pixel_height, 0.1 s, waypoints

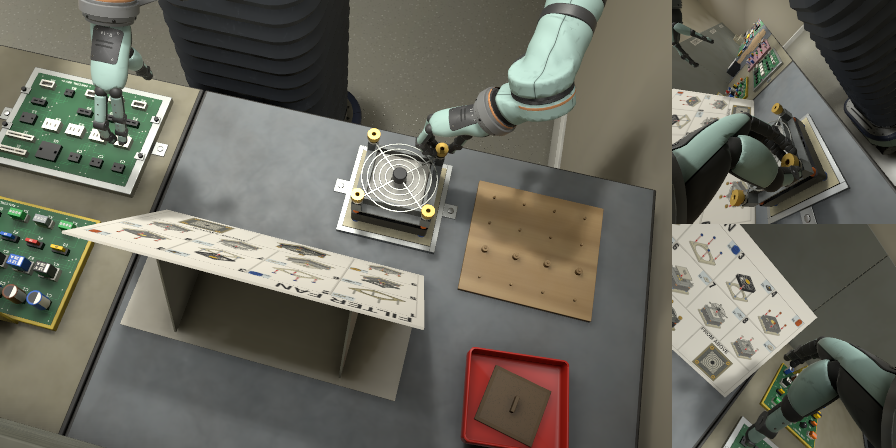R -262 689 460, 0 100 0, -25 0 -97, 81, tips 13 -10 103, 18 89 104, 3 90 105. L 158 836 482, 0 100 0, 100 -1 -4, 12, tips 13 -27 104, 20 -50 105, 6 -53 105. Base. Camera 933, 0 92 39, 100 0 0

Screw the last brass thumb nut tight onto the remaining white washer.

R131105244500500500500 L441147097500585500488t501489497i498504498m500506498 B500500500
